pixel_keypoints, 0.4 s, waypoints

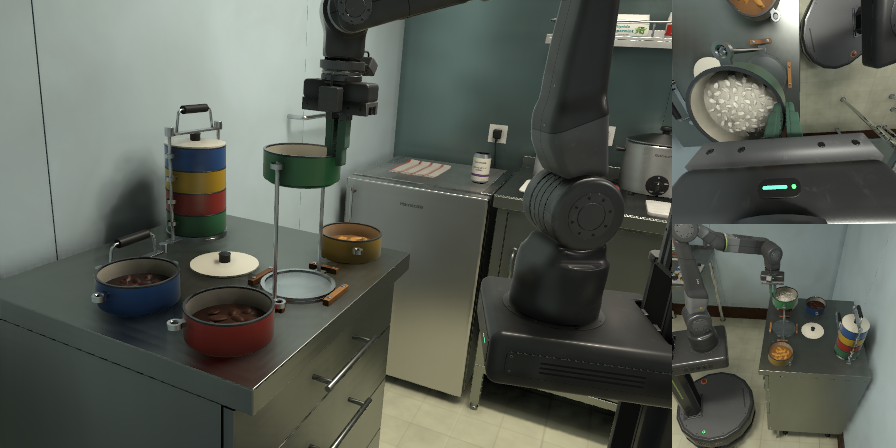R 1 -108 892, -6 95 30, 90 19 -40, 5. Base. Camera 404, 6 -95 -29

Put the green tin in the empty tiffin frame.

R500401540490504538500507541 B500500500
